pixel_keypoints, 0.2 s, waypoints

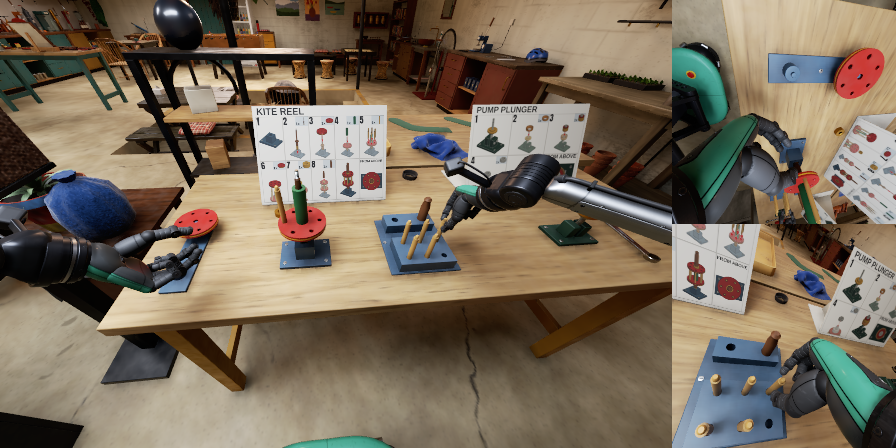R 268 -5 550, -21 67 71, 32 -64 70, 15, tips 15 26 124, 15 67 125, 7 43 74, -10 40 66, -21 39 60. L -277 34 421, 66 -39 64, 11 -79 -60, 32, tips 16 -24 124, 24 -70 126, 6 -71 125, -10 -40 66, -22 -39 59. Base. Head -5 32. Camera 1247, 2 -73 -68

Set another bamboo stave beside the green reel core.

R639437499607501504607491495t500504500i500496500l500500500 Lt500500500i500500500m500501500r500501499l500500500 B500500500 E501499
